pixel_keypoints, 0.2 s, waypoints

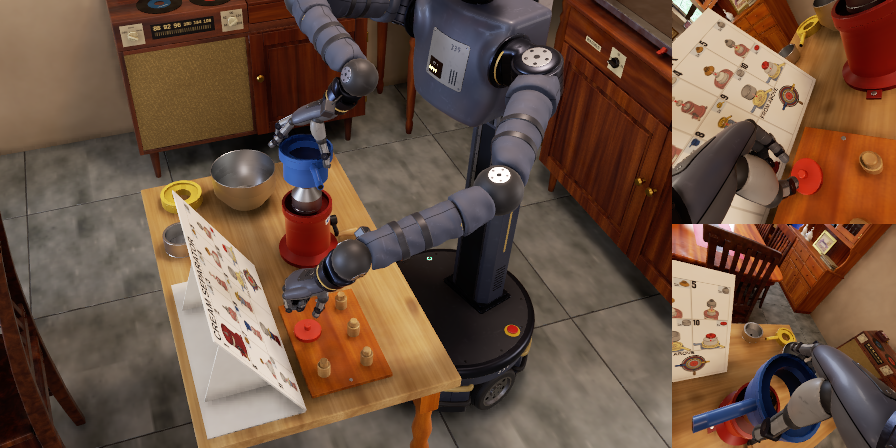R -62 -147 1605, -3 81 59, -90 -28 33, 96, tips 23 -4 125, 24 127 113, 3 119 117, -17 116 113, -30 123 86. L -58 174 1544, 1 75 66, 91 27 -32, 11, tips 15 -29 124, 15 -65 125, 6 -44 74, -10 -40 66, -21 -39 59. Base. Camera 1228, 0 -75 -66

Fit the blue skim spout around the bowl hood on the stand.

R471335510494419511448400509t498516503i501504496m500491502r502492503l500501500 L468562500476628501466622499t500500500i500500500m500500500r500500501l501500500 B500500500
